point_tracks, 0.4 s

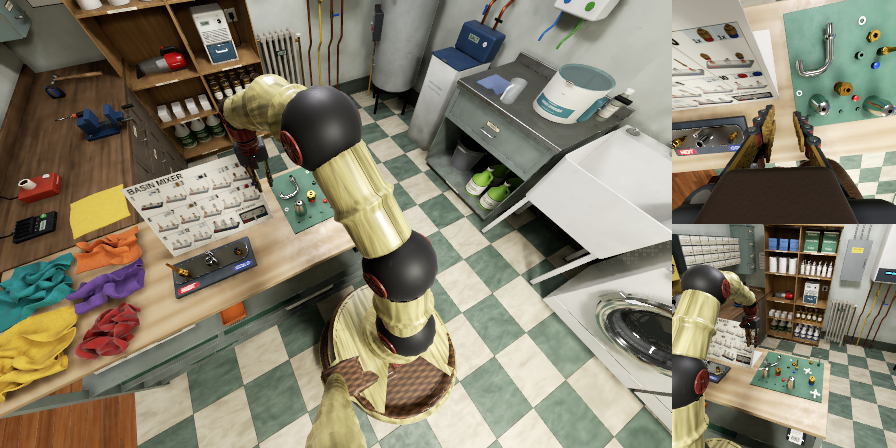R -267 -152 833, -1 52 86, 93 -32 20, 29. Base. Camera 860, 0 -50 -87
0: (253.2, 157.5, 0.730)
1: (256.6, 184.1, 0.828)
2: (269.6, 180.4, 0.838)
base: (0.000, 0.000, 0.000)

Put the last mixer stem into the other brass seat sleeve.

0: (283.9, 149.8, 0.803)
1: (283.9, 174.9, 0.902)
2: (295.5, 171.6, 0.911)
